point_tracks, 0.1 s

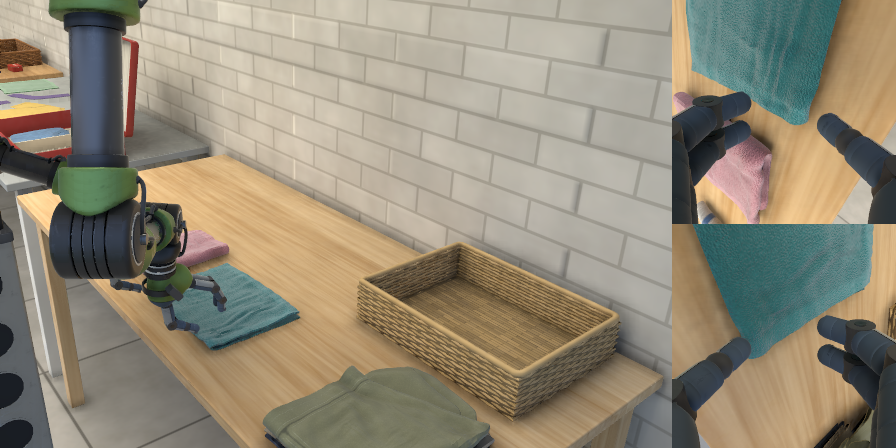R -260 181 1318, 48 60 64, 71 -70 12, 48, tips 0 -33 145, 12 32 147, -12 32 146. L -421 112 1471, 44 58 68, -55 78 -30, 48, tips 0 33 145, 12 -32 146, -12 -32 146. Base. Camera 777, 2 -91 -41
0: (165.6, 281.3, 1.241)
1: (191.8, 326.1, 1.314)
2: (216.8, 301.8, 1.322)
3: (0.000, -0.033, 0.145)
4: (0.012, 0.032, 0.147)
5: (-0.012, 0.032, 0.146)
10: (108.8, 243.4, 1.388)
11: (135.3, 286.0, 1.460)
12: (154.9, 261.6, 1.481)
13: (0.000, 0.033, 0.145)
14: (0.012, -0.032, 0.146)
15: (-0.012, -0.032, 0.146)
base: (0.000, 0.000, 0.000)

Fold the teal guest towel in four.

0: (179.8, 265.9, 1.255)
1: (201.2, 312.5, 1.328)
2: (228.7, 292.1, 1.331)
10: (114.5, 235.3, 1.383)
11: (138.5, 280.8, 1.450)
12: (157.1, 256.4, 1.479)
